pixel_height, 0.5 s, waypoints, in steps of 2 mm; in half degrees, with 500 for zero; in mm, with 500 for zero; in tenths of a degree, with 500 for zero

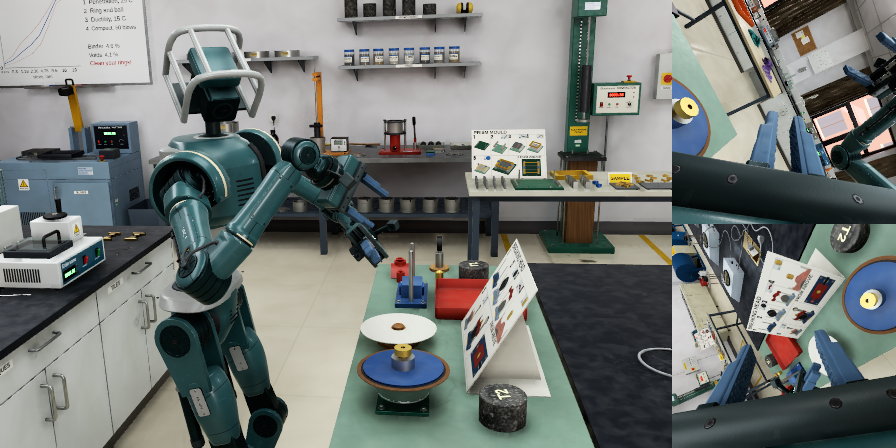R 70 328 1394, 70 62 35, -44 76 -47, 64. L 73 486 1568, 11 0 -99, -62 -78 -7, 15. Base. Camera 1564, -1 25 97, 100 3 0

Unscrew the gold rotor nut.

R393240574527528551500 L365287503488472538500 B500500500
